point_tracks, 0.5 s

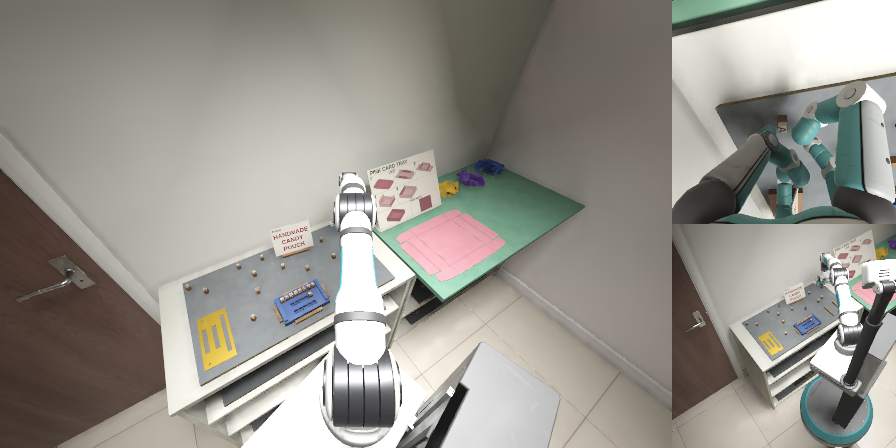R 52 16 1171, 0 74 67, -55 56 -62, 33, tips 0 28 100, 25 -8 109, 11 15 147, -16 22 108, -17 -6 147. Base. Camera 854, 0 -74 -68
0: (346.8, 206.2, 1.091)
1: (349.1, 223.4, 1.187)
2: (343.1, 229.8, 1.155)
3: (0.000, 0.028, 0.100)
4: (0.025, -0.008, 0.109)
5: (0.011, 0.015, 0.147)
6: (-0.016, 0.022, 0.108)
7: (-0.017, -0.006, 0.147)
base: (0.000, 0.000, 0.000)

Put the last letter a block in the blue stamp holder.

0: (346.7, 207.8, 1.096)
1: (349.0, 224.6, 1.193)
2: (343.1, 231.0, 1.161)
4: (0.026, -0.008, 0.109)
5: (0.010, 0.015, 0.147)
6: (-0.016, 0.022, 0.109)
